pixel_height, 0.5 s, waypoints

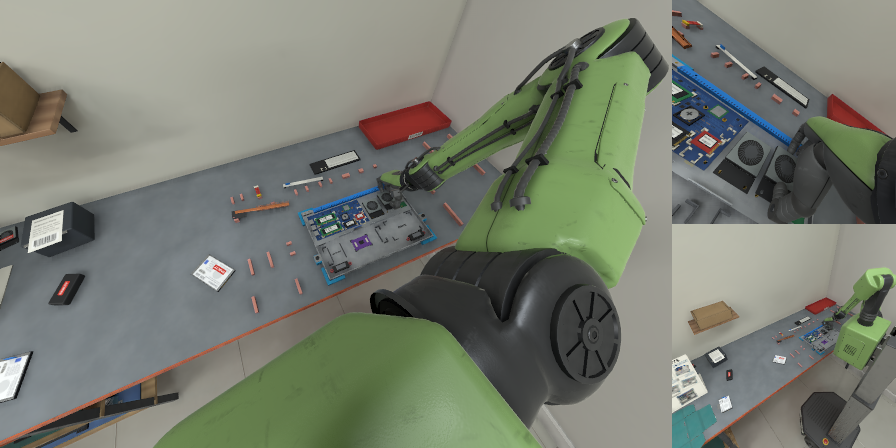R 168 609 462, 2 100 -7, -40 8 91, 28, tips 16 18 107, 16 78 109, 6 45 63, -10 43 56. Base. Camera 633, 0 86 52, 100 0 0

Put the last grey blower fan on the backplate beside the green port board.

R386198023501500500485t500505498i501493499m500500500r500500500 B500500500
